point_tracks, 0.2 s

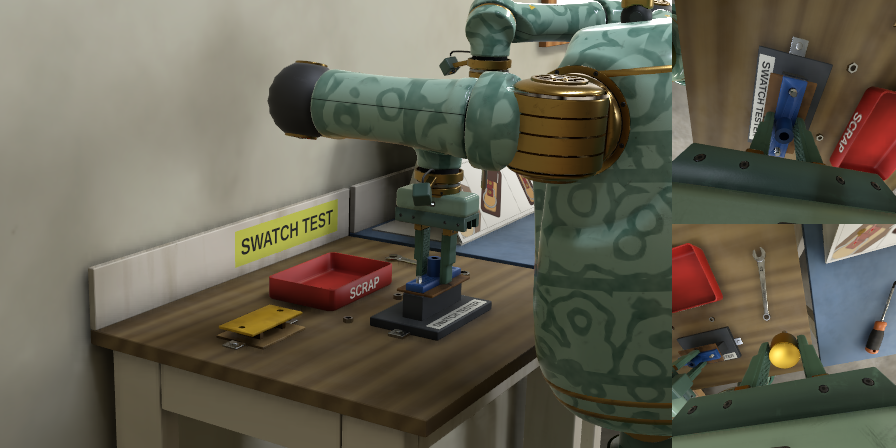R 242 -117 1824, -2 97 24, 55 -19 81, 37. L 141 70 1615, -2 97 24, -83 -16 53, 27. Base. Camera 1387, 1 -97 -24
0: (487.6, 77.4, 1.795)
1: (475.6, 153.6, 1.801)
2: (491.3, 148.8, 1.847)
10: (437.0, 190.2, 1.586)
11: (418.7, 268.6, 1.628)
12: (447.7, 274.4, 1.602)
base: (0.000, 0.000, 0.000)

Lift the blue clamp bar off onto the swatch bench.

0: (487.8, 76.7, 1.794)
1: (476.6, 152.7, 1.802)
2: (490.8, 148.4, 1.844)
10: (436.8, 176.9, 1.578)
11: (426.6, 257.5, 1.613)
12: (439.2, 260.0, 1.602)
